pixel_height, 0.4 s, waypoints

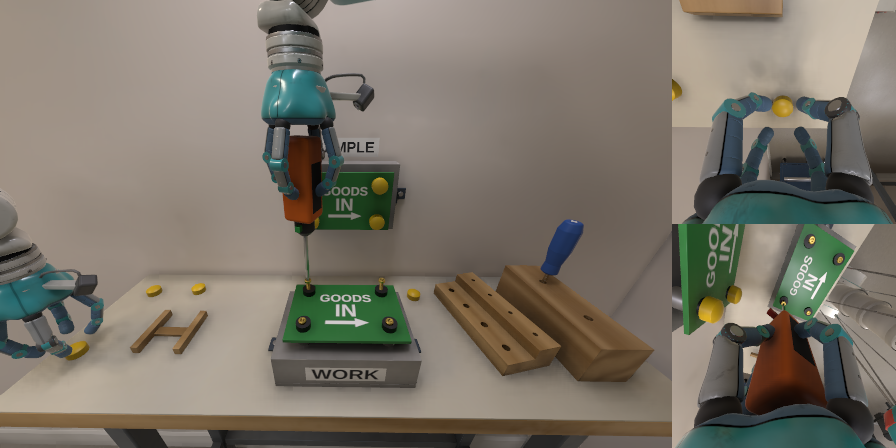R -44 80 294, 0 100 -1, -37 -1 -93, 34, tips 0 -22 122, 24 0 122, 0 26 122, -24 0 122. L -425 310 243, 0 100 1, 70 0 -71, 40, tips 0 27 123, 27 0 123, 0 -27 123, -27 0 123. Base. Head 0 25. Camera 348, 0 42 91, 100 0 0

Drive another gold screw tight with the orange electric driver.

R303191259500500500485t500538470i453500454m500451453r547500455 L064337038499500500499t500500501i500500500m500501500r500500500 B500500501 E500500
